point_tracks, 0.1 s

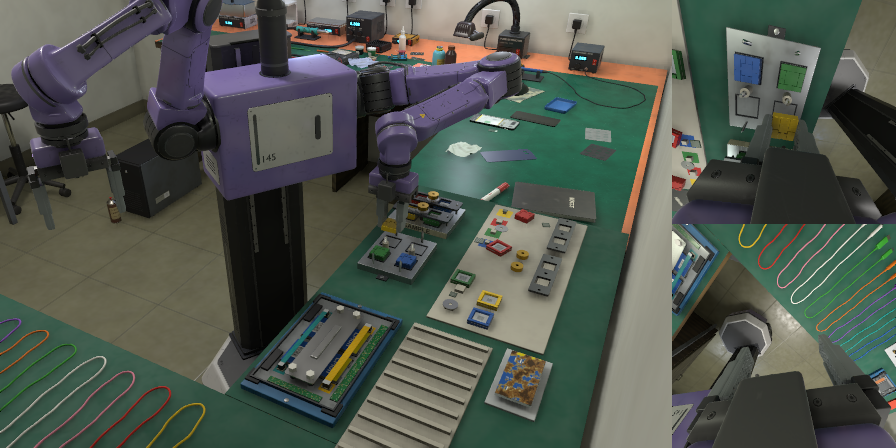R -390 -21 934, 1 85 53, -88 26 -40, 94. L 122 -3 1316, 1 85 53, -88 -25 41, 33. Base. Camera 1563, -1 -85 -53
0: (65.1, 138.4, 0.870)
1: (121.6, 200.7, 0.956)
2: (44.9, 218.8, 0.911)
10: (393.1, 172.8, 1.252)
11: (379.6, 218.5, 1.326)
12: (401.8, 224.6, 1.305)
base: (0.000, 0.000, 0.000)

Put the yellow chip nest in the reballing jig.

0: (65.2, 138.5, 0.870)
1: (121.7, 200.8, 0.956)
2: (44.9, 218.9, 0.911)
10: (392.6, 183.8, 1.265)
11: (380.0, 228.7, 1.339)
12: (400.5, 234.4, 1.319)
